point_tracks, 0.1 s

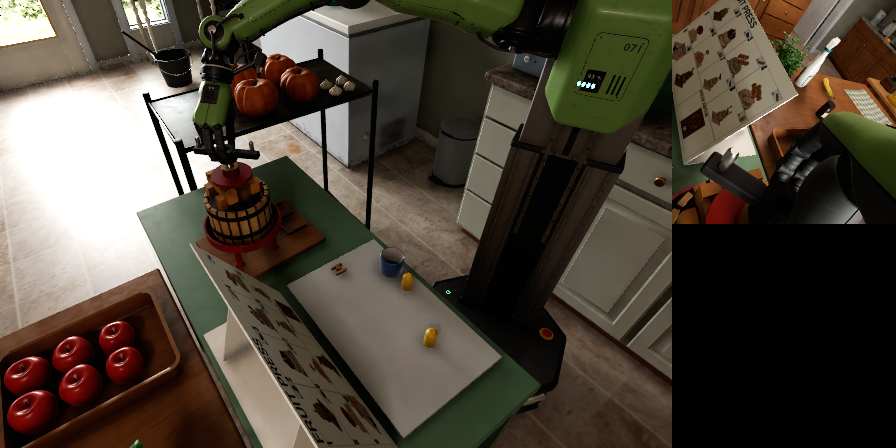R -236 -157 851, -1 71 70, -19 69 -70, 31, tips 18 21 124, 25 67 125, 7 68 125, -10 43 56. Base. Camera 771, -2 -73 -68
0: (212.7, 97.2, 0.767)
1: (228.9, 143.0, 0.869)
2: (219.8, 156.4, 0.833)
3: (0.018, 0.021, 0.124)
4: (0.025, 0.067, 0.125)
5: (0.007, 0.068, 0.125)
6: (-0.010, 0.043, 0.056)
base: (0.000, 0.000, 0.000)

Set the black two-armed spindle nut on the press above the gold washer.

0: (211.0, 96.6, 0.763)
1: (225.8, 144.2, 0.860)
2: (219.2, 153.9, 0.835)
3: (0.020, 0.064, 0.106)
4: (0.021, 0.048, 0.119)
5: (0.005, 0.049, 0.117)
6: (-0.010, 0.042, 0.056)
